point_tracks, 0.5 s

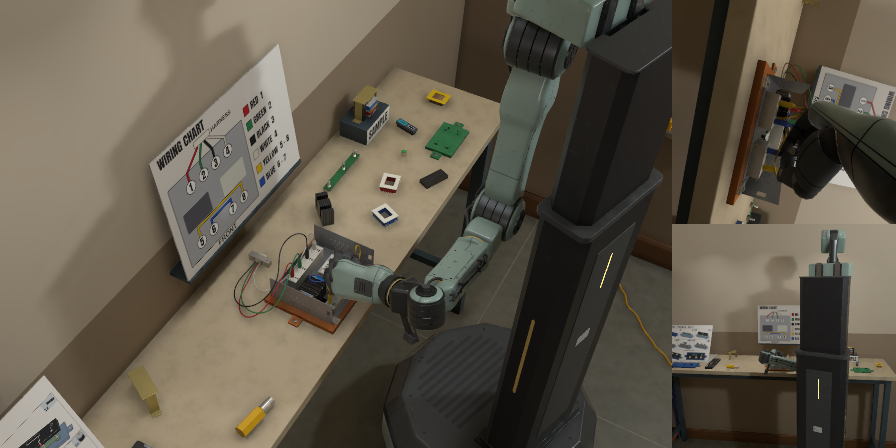R 26 87 1851, -9 -37 92, -99 -2 -11, 0, tips 19 48 128, 25 63 131, 8 52 84, -13 49 75. Base. Camera 1472, 0 -69 -73
0: (353.5, 289.2, 1.741)
1: (351.9, 264.1, 1.852)
2: (342.5, 263.9, 1.850)
3: (0.019, 0.048, 0.128)
4: (0.025, 0.063, 0.131)
5: (0.008, 0.052, 0.084)
6: (-0.013, 0.049, 0.075)
base: (0.000, 0.000, 0.000)

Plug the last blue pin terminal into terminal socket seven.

0: (353.6, 292.3, 1.748)
1: (352.2, 266.7, 1.860)
2: (342.9, 266.6, 1.858)
3: (0.023, 0.055, 0.126)
4: (0.027, 0.056, 0.127)
5: (0.008, 0.053, 0.082)
6: (-0.013, 0.049, 0.074)
